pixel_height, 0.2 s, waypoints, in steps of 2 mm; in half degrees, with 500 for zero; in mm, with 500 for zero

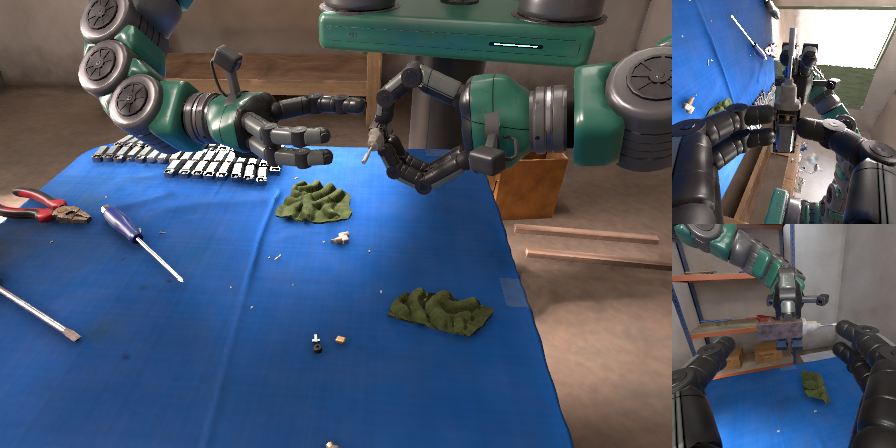R -4 209 492, 94 -8 -34, -34 0 -94, 96, tips 0 -57 146, 12 56 146, -12 56 147. L 41 211 470, -91 22 35, -20 -98 8, 17, tips 0 19 130, 12 -15 131, -12 -15 131. Camera 1088, -1 57 82, 100 2 0

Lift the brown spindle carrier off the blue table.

R340123440500500500499t500499500i500500500m500500500 L380129441503500507485t500493496i500504498m500505498
